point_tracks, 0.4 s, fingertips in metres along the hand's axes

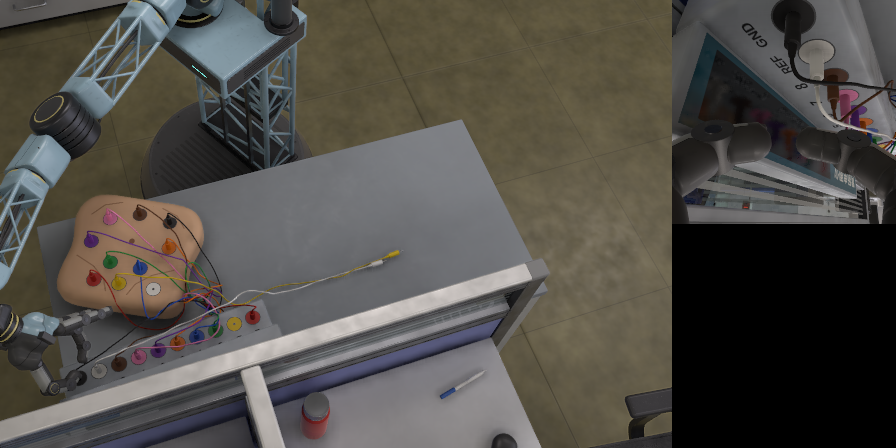R -532 301 1645, 54 53 65, 20 -84 51, 16, tips 0 -21 158, 30 125 157, 0 19 160, -30 125 157. Base. Camera 1811, 6 -48 -88
0: (34.7, 342.4, 1.567)
1: (77.1, 375.2, 1.636)
2: (83.4, 359.0, 1.654)
3 thumb: (0.000, -0.021, 0.158)
4 index: (0.030, 0.125, 0.157)
5 middle: (0.000, 0.019, 0.160)
6 ring: (-0.030, 0.125, 0.157)
base: (0.000, 0.000, 0.000)

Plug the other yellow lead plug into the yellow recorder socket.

0: (32.8, 341.5, 1.551)
1: (73.6, 376.0, 1.620)
2: (80.1, 360.1, 1.639)
